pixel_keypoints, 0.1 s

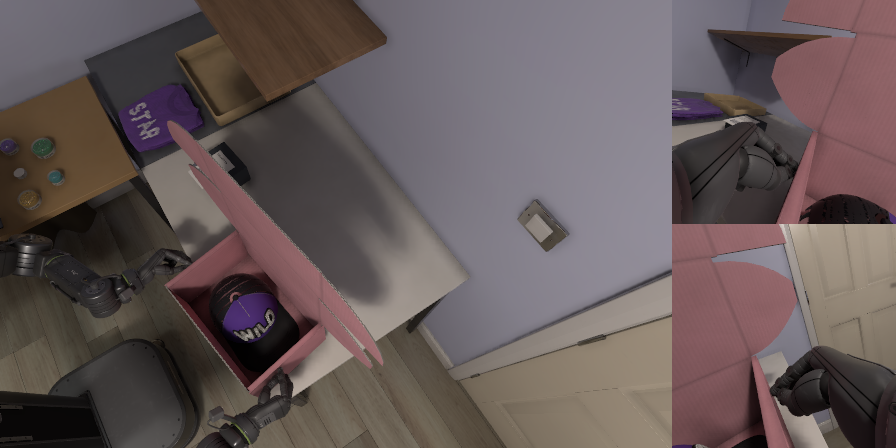R -125 334 966, 8 -61 79, 99 -5 -14, 0, tips 13 43 101, 20 41 105, 3 40 105, -11 39 103, -24 41 92. L -363 102 1072, 88 17 45, -6 96 -26, 0, tips 13 -39 103, 21 -41 105, 6 -42 105, -8 -35 49, -18 -34 45. Base. Camera 1169, 0 -41 -91

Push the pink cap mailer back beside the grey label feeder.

R433799501438721501447721501t500498501i498495498m500497498r500499500l500499500 L301551499353569498355553500t500496499i498505498m499505497r500500502l500500501 B500500500
